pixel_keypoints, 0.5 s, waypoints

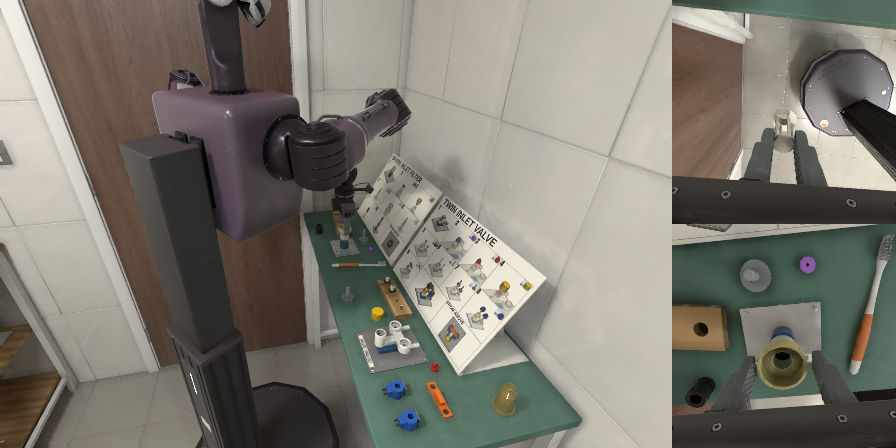R 31 11 1228, 0 87 49, 22 47 -85, 55. L -228 -63 1187, 0 87 49, 23 48 -85, 19. Base. Camera 701, 0 -87 -49

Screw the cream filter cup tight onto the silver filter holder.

R508458500507501484508506517 L431424500435473507434470493 B500500500
